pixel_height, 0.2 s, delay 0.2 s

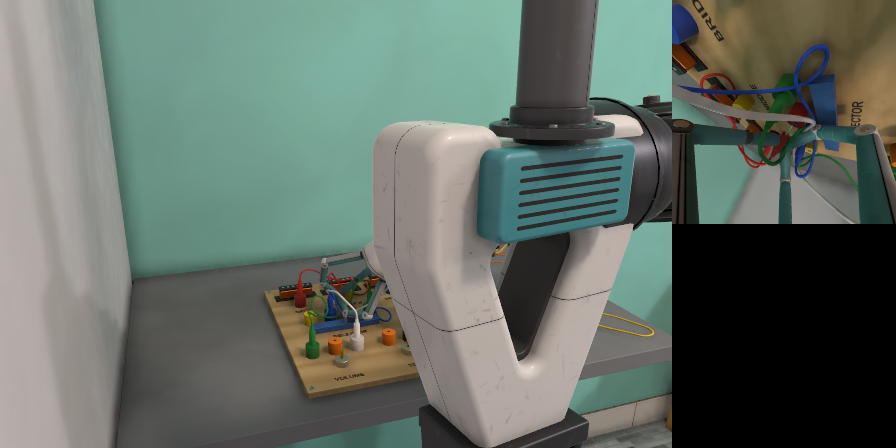R -16 481 960, -62 71 33, -46 0 -89, 5, tips 0 -12 165, 3 5 166, -5 5 165. Base. Camera 516, 0 31 95, 100 1 0

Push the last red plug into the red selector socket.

R331306027500500500498t500515492i486489490m513490490 B500500500
